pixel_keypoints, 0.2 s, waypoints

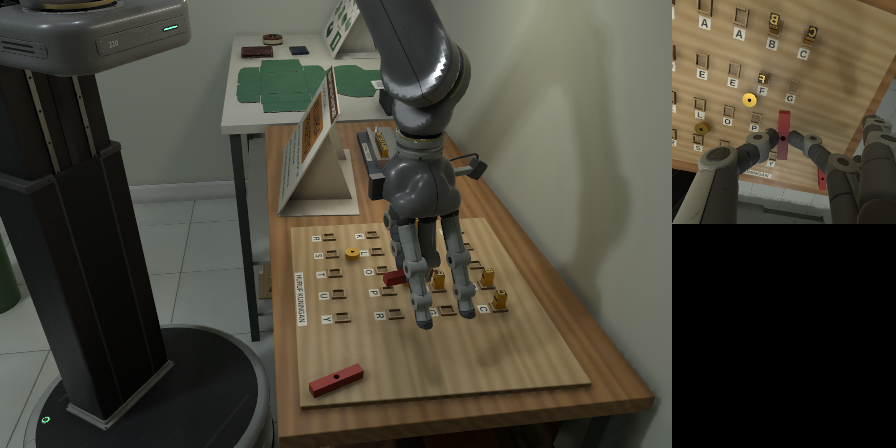R 105 60 767, 1 85 52, 31 49 -81, 9, tips 0 -18 175, 30 108 170, 0 14 177, -30 108 170. Base. Camera 1372, 0 -85 -53

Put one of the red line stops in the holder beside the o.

R574422565564523554571533566t500510496i500499501m500484493r500499500 B500500500
